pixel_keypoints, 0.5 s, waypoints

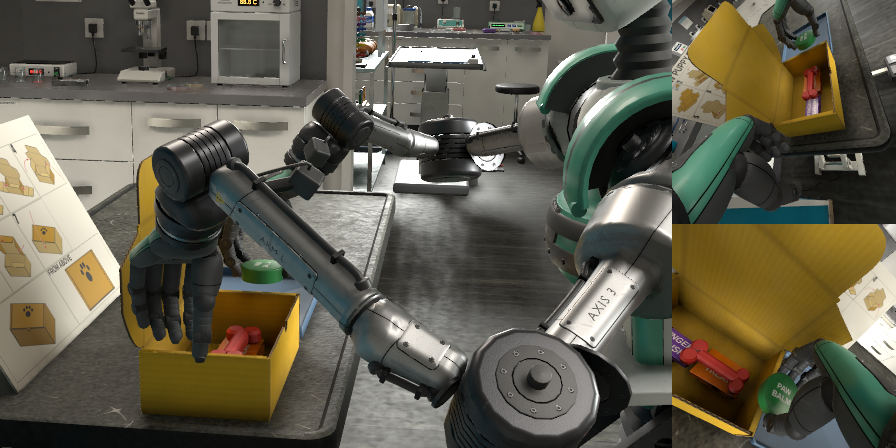R -101 55 1299, -2 97 24, -99 -5 11, 49, tips 15 10 125, 22 74 125, 4 74 125, -13 67 121, -28 84 109. L -140 111 977, -2 97 24, 36 23 -90, 41, tips 15 -19 125, 21 -75 125, 4 -75 126, -12 -76 121, -28 -78 109. Base. Camera 484, 2 -97 -25

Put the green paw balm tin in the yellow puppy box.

R382472357406628360359624359t501515499i500490498m500495499r500500500l500500500 L355490500366683498350651502t500500500i500500500m500500500r500500500l500500500 B500500500
